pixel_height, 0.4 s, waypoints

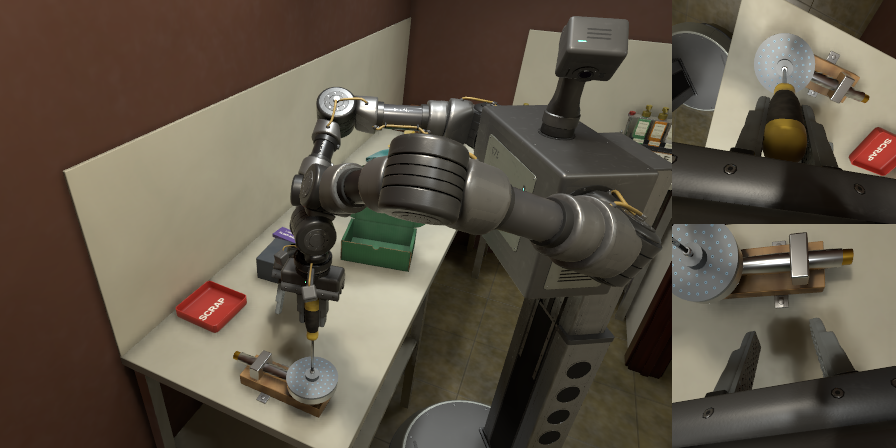R -86 779 845, -15 86 -48, -96 -1 29, 50. L -28 657 697, 0 100 0, -97 0 26, 29. Base. Camera 908, 1 53 85, 100 -3 0

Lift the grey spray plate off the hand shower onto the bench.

R290310129 L312317248500444500471
